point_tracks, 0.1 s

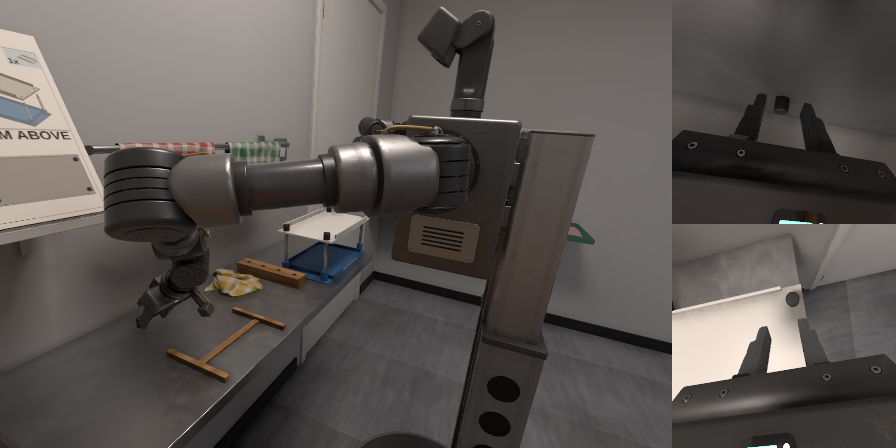R 11 -120 1337, -44 80 40, 40 -23 89, 34. L -426 218 771, -61 65 45, -40 23 -89, 43. Base. Camera 487, 7 -96 -28
0: (351.2, 167.6, 1.289)
1: (334.9, 194.4, 1.313)
2: (340.2, 192.4, 1.361)
10: (173.0, 287.3, 0.718)
11: (140.3, 323.0, 0.743)
12: (164.3, 310.1, 0.799)
base: (0.000, 0.000, 0.000)

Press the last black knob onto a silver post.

0: (351.2, 167.6, 1.289)
1: (334.9, 194.4, 1.313)
2: (340.3, 192.4, 1.361)
10: (170.5, 288.1, 0.722)
11: (138.9, 323.1, 0.749)
12: (161.4, 311.1, 0.801)
base: (0.000, 0.000, -0.001)
